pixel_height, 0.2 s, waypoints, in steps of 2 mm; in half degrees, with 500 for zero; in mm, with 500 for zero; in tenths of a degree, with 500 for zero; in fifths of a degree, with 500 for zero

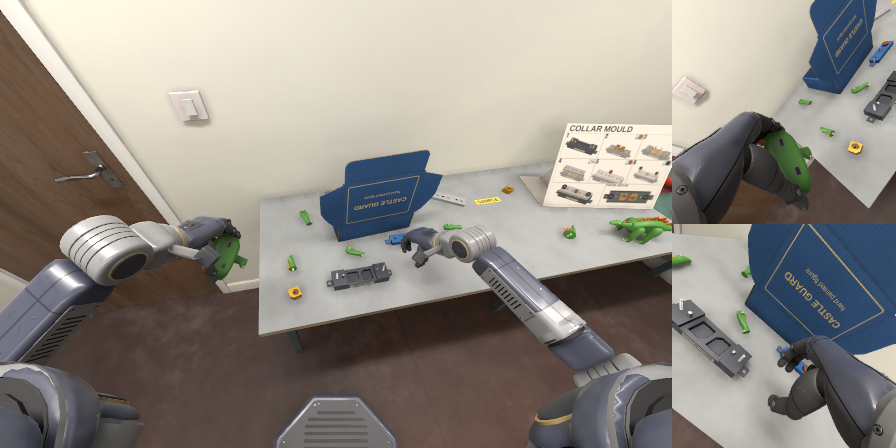R 235 616 410, 0 100 2, -36 -2 93, 43, tips 15 17 125, 24 76 126, 6 76 126, -10 40 66, -21 39 60. L -245 447 302, 2 100 9, -18 9 -98, 95, tips 15 12 123, 20 -100 126, 4 -98 127, -13 -99 123, -28 -97 106. Base. Head 0 49. Camera 1528, 0 75 66, 100 0 0

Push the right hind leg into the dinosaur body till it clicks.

R412255456500500500499t500499500i500500500m500500500r500500500l500500500 L225253541500500500485t499471505i499511502m501512500r500504500l500500500 B500500500 E501500
